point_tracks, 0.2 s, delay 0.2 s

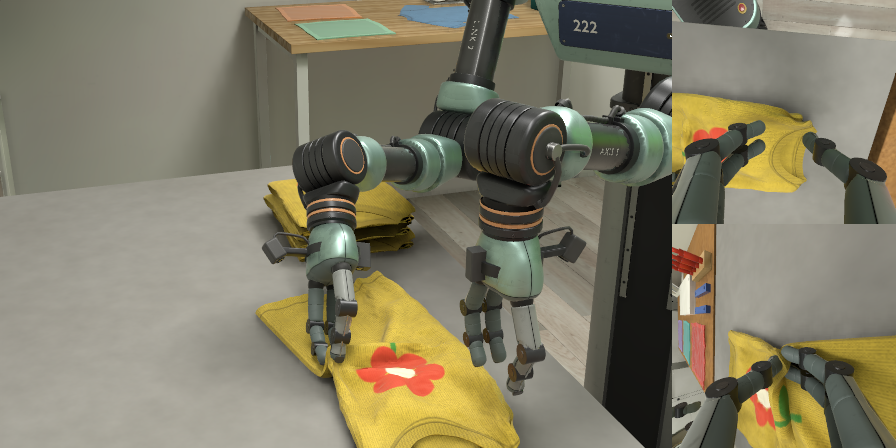R -1 144 1076, 3 93 -37, -32 35 88, 0, tips 0 -9 145, 12 5 146, -12 7 146. L 167 141 953, 2 92 39, 31 36 -88, 40, tips 0 29 145, 12 -28 147, -12 -28 146. Base. Camera 1379, -1 -92 -39
0: (331.4, 250.5, 1.120)
1: (337.0, 347.8, 1.068)
2: (331.4, 352.0, 1.085)
3: (0.000, -0.009, 0.145)
4: (0.012, 0.005, 0.146)
5: (-0.012, 0.007, 0.146)
10: (507.5, 254.5, 0.906)
11: (515.4, 378.1, 0.926)
12: (487.4, 348.8, 0.979)
13: (0.000, 0.029, 0.145)
14: (0.012, -0.028, 0.147)
15: (-0.012, -0.028, 0.146)
base: (0.000, 0.000, 0.000)

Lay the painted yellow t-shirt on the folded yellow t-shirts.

0: (334.4, 256.0, 1.107)
1: (340.3, 354.9, 1.054)
2: (334.5, 358.9, 1.072)
3: (0.000, 0.017, 0.128)
4: (0.012, -0.015, 0.135)
5: (-0.012, -0.013, 0.136)
10: (507.1, 254.8, 0.906)
11: (515.1, 378.4, 0.926)
12: (487.2, 349.0, 0.979)
14: (0.012, -0.028, 0.146)
base: (-0.009, -0.012, 0.001)
